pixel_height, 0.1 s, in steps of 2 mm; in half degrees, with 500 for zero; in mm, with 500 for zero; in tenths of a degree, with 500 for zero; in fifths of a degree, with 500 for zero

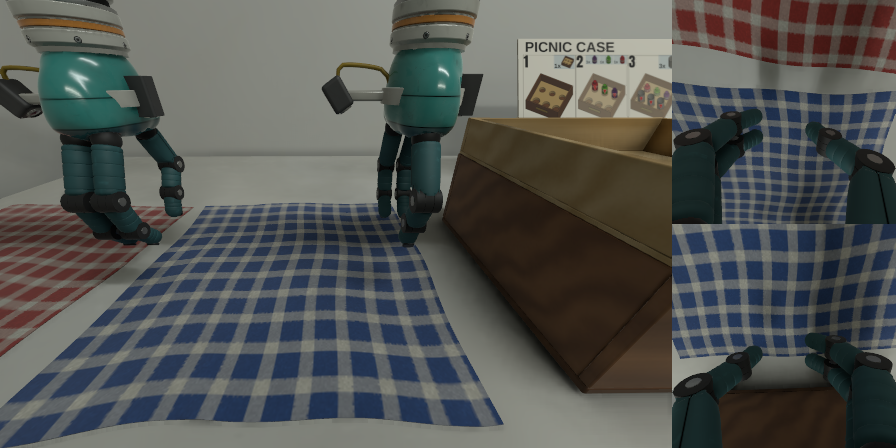R 71 124 230, -1 100 0, -1 0 100, 42, tips 0 -30 145, 12 28 147, -12 29 147. L -197 125 232, 0 100 0, -1 0 100, 42, tips 0 30 145, 12 -29 146, -12 -29 146. Base. Head 0 30. Camera 989, 0 50 87, 100 0 0

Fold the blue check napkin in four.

R401231423501500500501t500500500i500500500m500499500 L162232422500500500501t500500500i500500500m500500500 B500500500
